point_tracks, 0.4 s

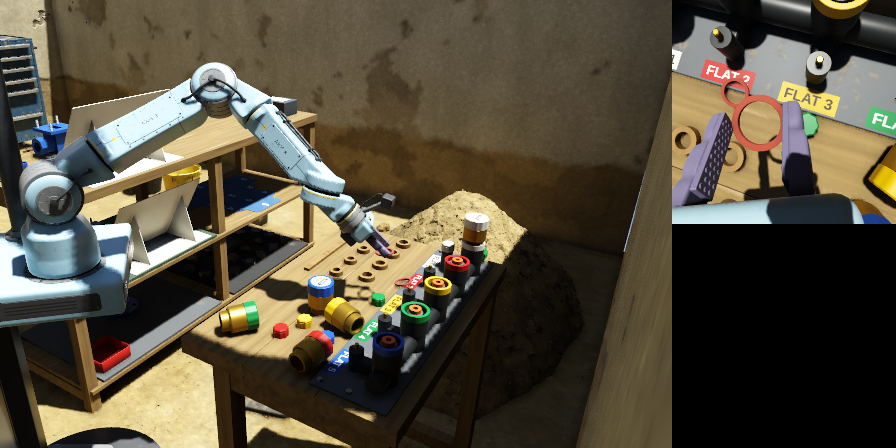R 105 59 1216, 69 69 21, -8 36 -93, 40. Base. Camera 674, 3 -91 -41
0: (345.1, 212.1, 1.190)
1: (382.8, 244.4, 1.244)
2: (382.9, 255.6, 1.188)
base: (0.000, 0.000, 0.000)

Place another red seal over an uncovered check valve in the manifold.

0: (377.9, 221.5, 1.116)
1: (413.7, 257.1, 1.172)
2: (415.0, 269.8, 1.119)
